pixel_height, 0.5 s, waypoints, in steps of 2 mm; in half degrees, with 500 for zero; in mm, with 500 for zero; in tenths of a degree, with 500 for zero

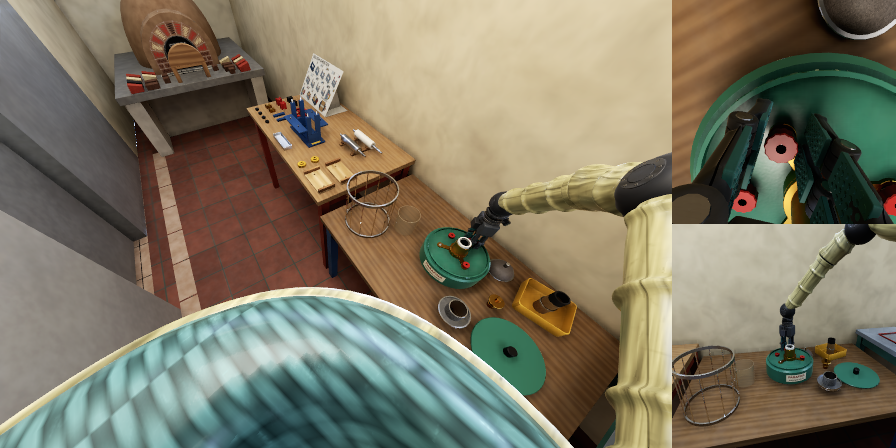R 582 804 524, 0 100 0, -24 0 -97, 33. Base. Camera 1620, 0 79 61, 100 0 0

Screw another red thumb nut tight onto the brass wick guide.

R470238408500364501500 B500500500
